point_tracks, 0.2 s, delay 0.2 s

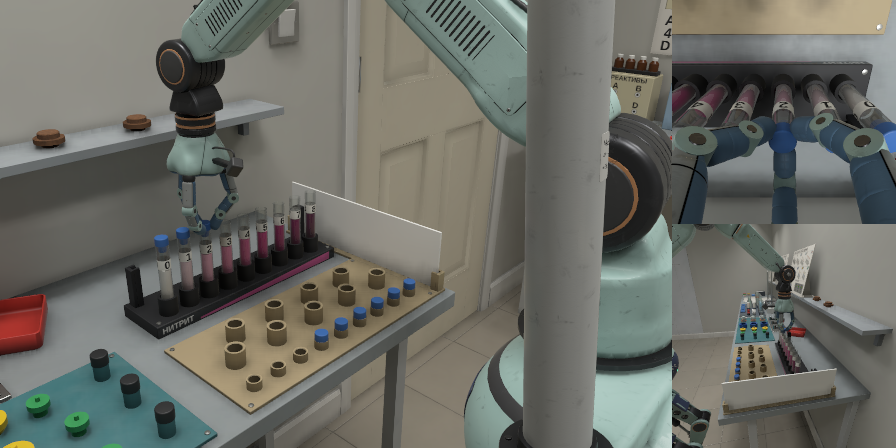R -212 -2 998, -1 92 40, -95 11 -28, 14, tips 0 -15 145, 12 7 146, -13 8 146. Base. Camera 546, 1 -92 -40
0: (197.0, 149.9, 0.950)
1: (213.3, 220.7, 1.003)
2: (192.1, 223.0, 0.993)
3: (0.000, -0.015, 0.145)
4: (0.012, 0.007, 0.146)
5: (-0.013, 0.008, 0.146)
base: (0.000, 0.000, 0.000)

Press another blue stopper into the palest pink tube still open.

0: (196.7, 145.4, 0.947)
1: (214.0, 216.6, 1.000)
2: (190.6, 219.0, 0.990)
3: (0.000, 0.009, 0.131)
4: (-0.018, -0.011, 0.122)
5: (0.017, -0.010, 0.122)
